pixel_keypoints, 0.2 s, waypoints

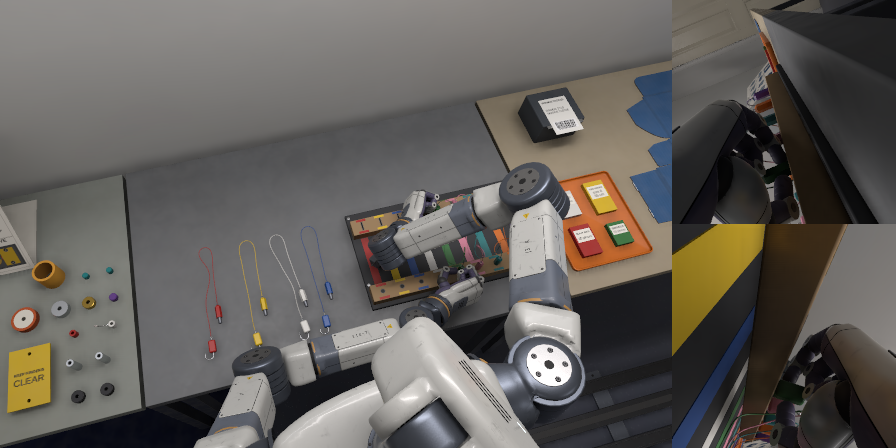R 256 -34 1244, 89 -2 45, -24 -87 43, 6, tips 13 32 106, 18 62 108, 7 45 63, -10 43 56, -22 42 50. L 286 100 1177, 9 -68 73, -100 -7 6, 4, tips 15 -34 106, 18 -59 109, 7 -45 63, -10 -43 56, -22 -41 51. Base. Camera 1936, 0 -45 -89

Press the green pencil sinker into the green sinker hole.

R563478496606486495602468497t502496500i499504499m500499506r500496504l500499503 L628624495615560496630563495t502508502i499492499m500502507r500500504l500501504 B500500500
